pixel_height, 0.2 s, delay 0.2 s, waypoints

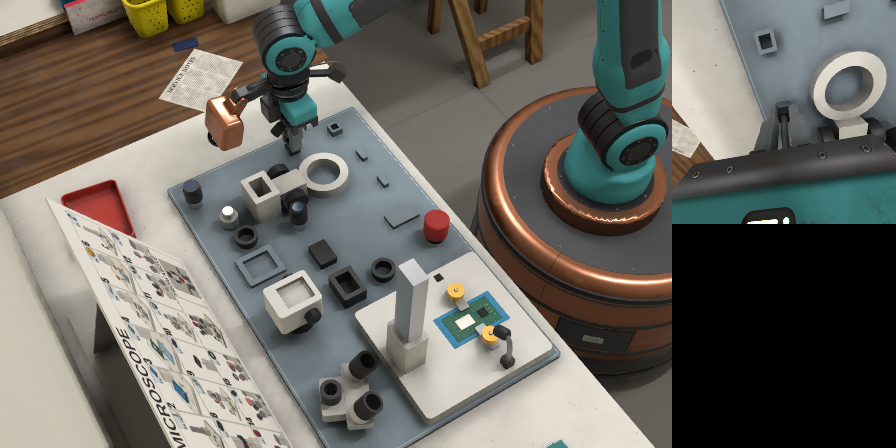R -96 1146 1027, 0 100 0, 51 0 -86, 16. Camera 1183, -1 80 59, 100 2 0

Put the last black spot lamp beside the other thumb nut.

R291136046500500499484
